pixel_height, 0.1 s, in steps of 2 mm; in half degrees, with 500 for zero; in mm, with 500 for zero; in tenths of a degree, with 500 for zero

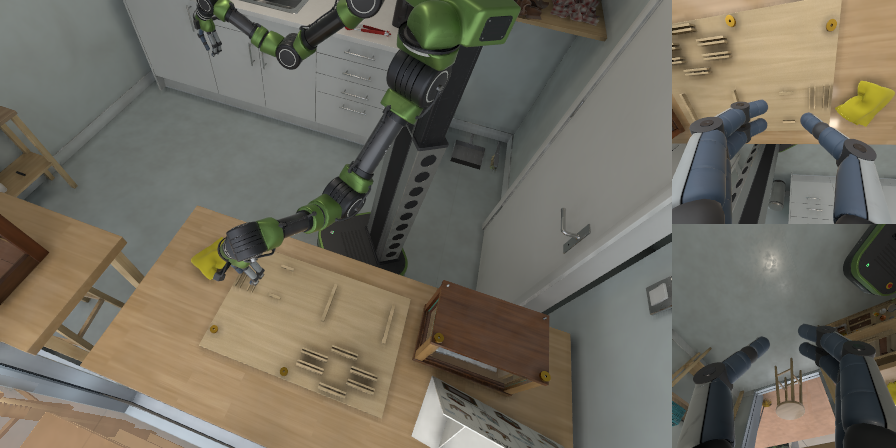R -480 873 1448, 0 100 0, 78 0 -63, 32, tips 0 -25 145, 12 24 147, -12 24 147. L -195 920 428, 10 99 -3, -86 11 50, 36, tips 0 27 146, 12 -26 147, -12 -26 147. Base. Camera 2038, 5 83 55, 100 -6 0

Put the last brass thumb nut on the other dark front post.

R211052574500500500501t500500500i500500499m500500500 L247275551500500500499t500500500i500501500m500500500 B500500500
